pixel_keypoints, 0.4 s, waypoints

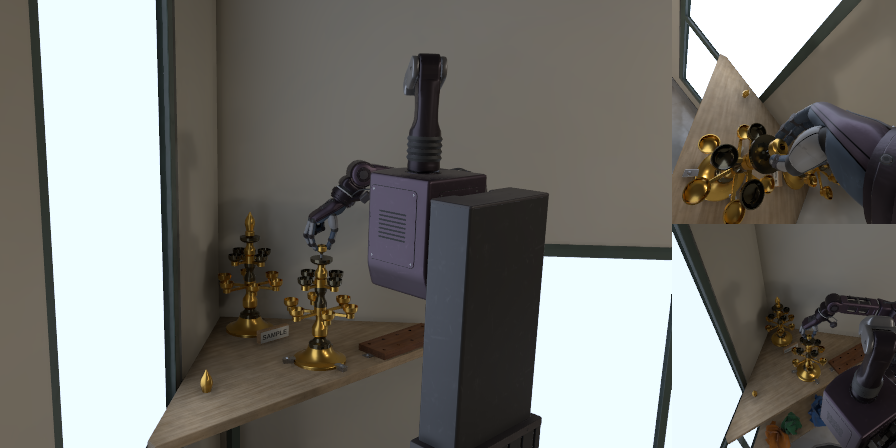R -34 53 1757, -2 98 20, -97 3 -23, 19, tips 11 24 104, 19 55 105, 5 55 105, -9 36 47, -18 35 43. Base. Camera 704, 2 -98 -20

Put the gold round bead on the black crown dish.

R486467502490538501480539503t501507498i499495499m500496498r500500500l500500500 B500500500
